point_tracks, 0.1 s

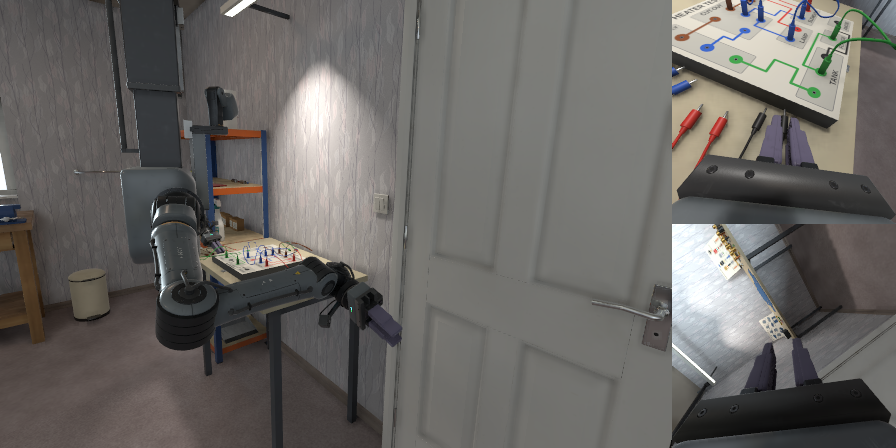R 120 229 700, 60 44 -66, 9 79 61, 25. L -622 149 1817, 65 69 -31, -56 16 -81, 11. Base. Camera 1355, 2 -98 -20
0: (355.3, 298.8, 0.780)
1: (392.6, 326.4, 0.687)
2: (392.4, 339.2, 0.714)
10: (207.9, 234.9, 1.854)
11: (217.3, 251.2, 1.804)
12: (222.2, 249.9, 1.829)
base: (0.000, 0.000, 0.000)

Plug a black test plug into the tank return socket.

0: (355.2, 298.8, 0.781)
1: (392.5, 326.4, 0.687)
2: (392.2, 339.2, 0.715)
10: (207.8, 229.3, 1.844)
11: (217.8, 245.9, 1.801)
12: (221.0, 245.1, 1.818)
